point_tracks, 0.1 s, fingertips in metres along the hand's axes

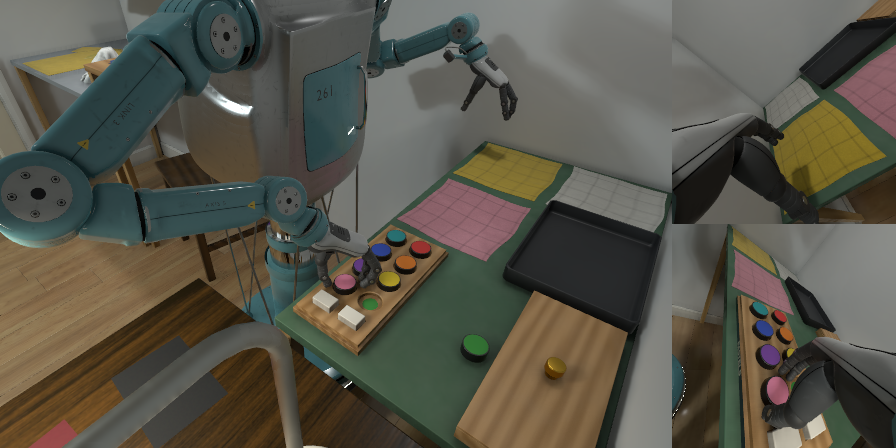R 17 100 722, 1 80 60, 99 -8 10, 50, tips 15 15 124, 21 79 126, 4 79 125. L 411 -310 1084, 0 80 60, -84 -32 43, 96, tips 15 12 123, 21 -106 124, 4 -106 125. Base. Camera 552, -1 -80 -60
0: (344.9, 225.9, 0.649)
1: (325.4, 279.8, 0.718)
2: (363.2, 276.1, 0.725)
3 thumb: (0.015, 0.015, 0.124)
4 index: (0.021, 0.079, 0.126)
5 middle: (0.004, 0.079, 0.125)
10: (495.1, 64.7, 1.012)
11: (463.8, 106.1, 1.109)
12: (506.3, 114.4, 1.059)
13 thumb: (0.015, 0.012, 0.123)
14 index: (0.021, -0.106, 0.124)
15 middle: (0.004, -0.106, 0.125)
base: (0.000, 0.000, 0.000)

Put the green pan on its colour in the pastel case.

0: (345.5, 222.5, 0.645)
1: (325.4, 277.1, 0.714)
2: (364.4, 273.3, 0.721)
3 thumb: (0.015, 0.014, 0.124)
4 index: (0.021, 0.080, 0.126)
5 middle: (0.004, 0.080, 0.125)
